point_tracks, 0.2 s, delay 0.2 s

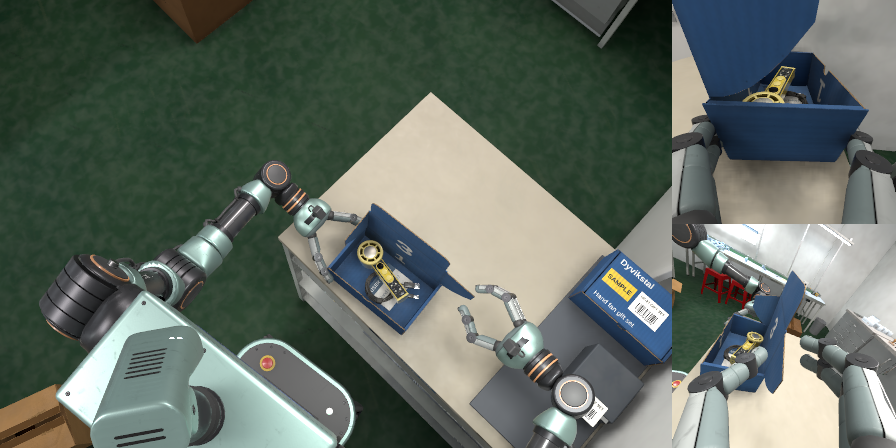R 263 147 1200, -62 -65 45, 60 -76 -26, 35, tips 0 -27 145, 12 25 146, -12 25 146. L 29 62 1413, 72 68 13, -65 73 -21, 126, tips 0 74 146, 12 -72 146, -12 -70 147. Base. Camera 2234, 0 -28 -96
0: (521.7, 347.2, 1.146)
1: (464.5, 311.2, 1.207)
2: (483.8, 290.0, 1.192)
3: (0.000, -0.027, 0.145)
4: (0.012, 0.025, 0.146)
5: (-0.012, 0.025, 0.146)
10: (308.9, 214.2, 1.398)
11: (326.8, 275.5, 1.397)
12: (369.1, 226.9, 1.428)
13: (0.000, 0.074, 0.146)
14: (0.012, -0.072, 0.146)
15: (-0.012, -0.070, 0.147)
base: (0.000, 0.000, 0.000)

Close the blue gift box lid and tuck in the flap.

0: (518.6, 331.0, 1.163)
1: (460.6, 296.9, 1.217)
2: (479.7, 275.4, 1.202)
3: (0.000, -0.028, 0.146)
4: (0.012, 0.026, 0.146)
10: (309.0, 214.2, 1.398)
11: (329.1, 272.9, 1.400)
12: (367.1, 229.2, 1.427)
13: (0.000, 0.060, 0.150)
14: (0.012, -0.063, 0.149)
15: (-0.012, -0.060, 0.150)
